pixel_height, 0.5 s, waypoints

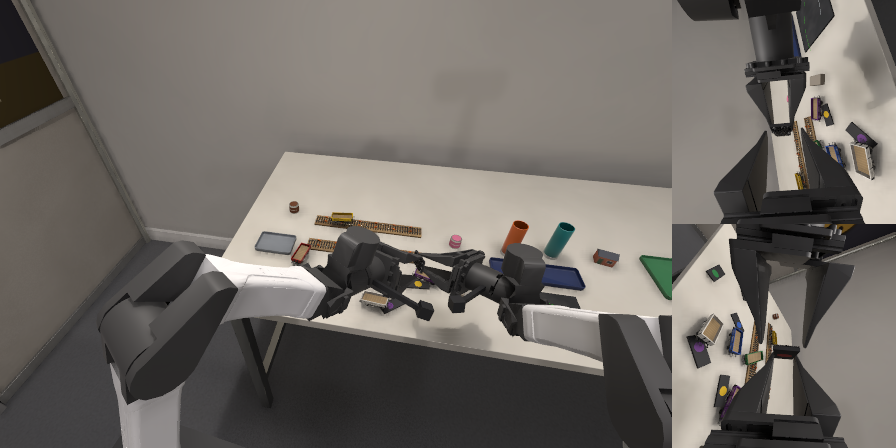R 185 534 485, -67 20 71, 15 -91 40, 26. L 161 522 457, 64 40 65, -16 90 -40, 44. Camera 714, 0 66 75, 100 0 0

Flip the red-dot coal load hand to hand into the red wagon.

R422261180500500500496 L416265192501500499499
